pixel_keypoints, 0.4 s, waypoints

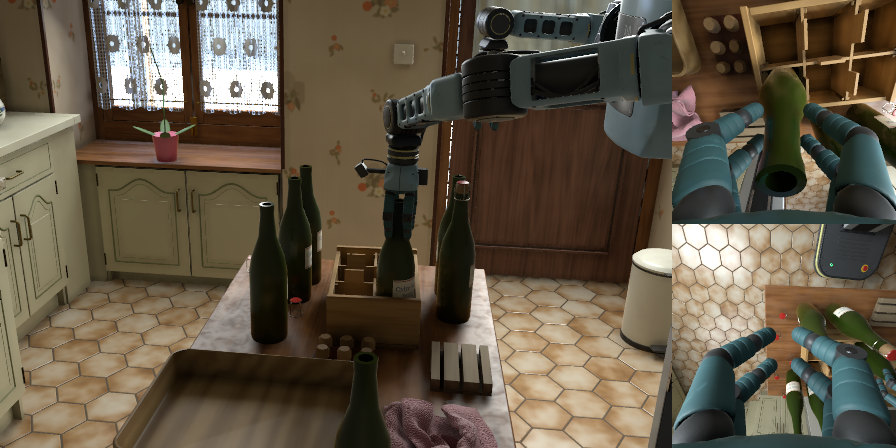R 341 -231 1623, -2 94 34, -7 34 -94, 14, tips 19 -15 131, 19 15 131, -19 15 131, -19 -15 131. L 125 7 1401, -1 94 34, 20 -33 92, 38, tips 19 26 131, 19 -28 131, -19 -26 131, -19 25 131. Base. Camera 724, 1 -94 -34

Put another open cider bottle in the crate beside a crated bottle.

R653269499647345501648350498i500500500m500499500r500501500 L565416500564497498560510502t500499500i500503500m500501500r500500500 B500500500
